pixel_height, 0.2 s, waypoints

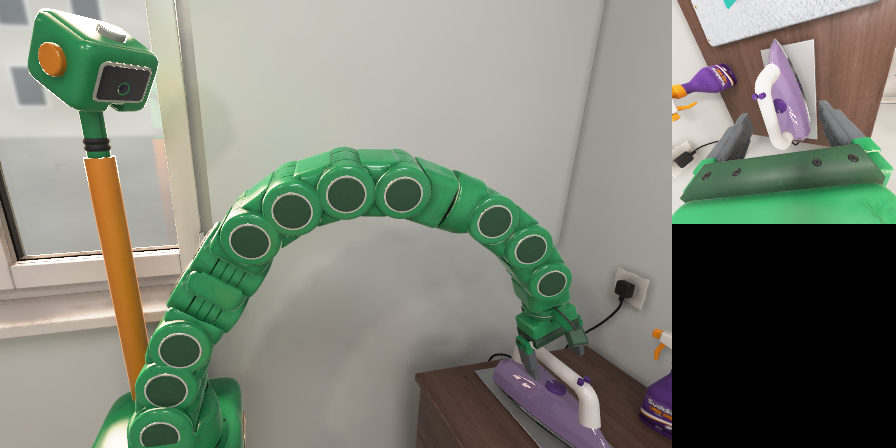R 430 463 602, 37 93 9, -90 38 -23, 92. Camera 674, 0 29 96, 100 0 0

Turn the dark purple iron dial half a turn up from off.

R546368209502497492500
